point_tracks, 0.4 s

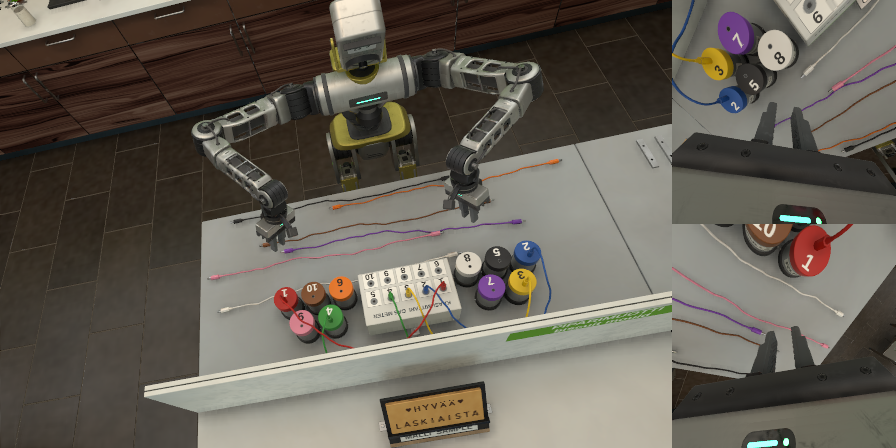R -172 60 1346, -4 66 75, -62 57 -53, 21. L 371 -25 1259, 30 63 72, -60 -46 66, 21. Base. Camera 1351, -17 -48 -86
0: (274.2, 215.8, 1.256)
1: (281.7, 239.0, 1.357)
2: (272.0, 247.3, 1.335)
10: (464.5, 184.3, 1.173)
11: (462.9, 210.8, 1.273)
12: (474.7, 217.5, 1.246)
base: (0.000, 0.000, 0.000)

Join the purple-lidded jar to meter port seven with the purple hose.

0: (283.5, 214.6, 1.277)
1: (282.7, 233.6, 1.384)
2: (275.5, 243.0, 1.359)
10: (473.5, 185.6, 1.212)
11: (482.9, 203.0, 1.311)
12: (491.7, 211.6, 1.283)
